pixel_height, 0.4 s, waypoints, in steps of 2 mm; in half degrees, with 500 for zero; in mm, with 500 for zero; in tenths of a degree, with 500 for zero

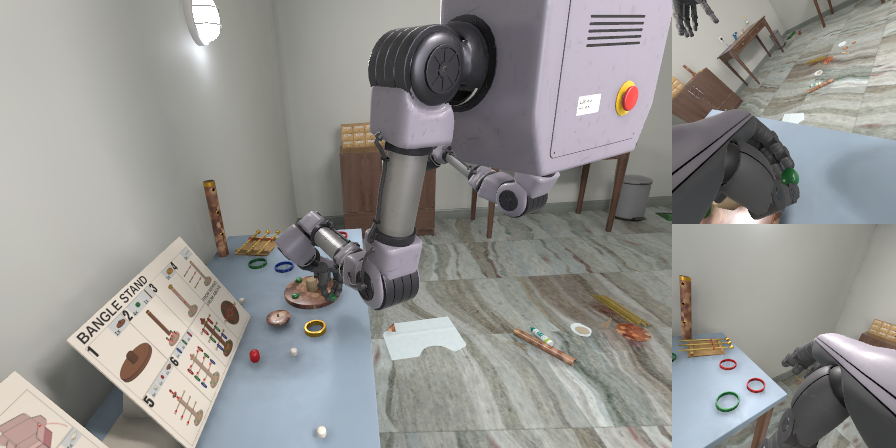R 195 368 1269, -48 88 1, -46 -26 85, 96, tips 15 -12 123, 26 105 124, 5 106 125, -16 106 122, -40 102 103. L -54 562 901, 0 100 -1, -62 -1 -79, 13, tips 15 -32 124, 22 -61 125, 5 -59 125, -12 -42 57, -28 -39 52. Base. Camera 1380, -3 36 93, 100 7 0

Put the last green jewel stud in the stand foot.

R398186506500500501500t500500500i500500500r500500500 L324280415500516500487t502480493i499509497m500510495r500499499l500500500 B500499500
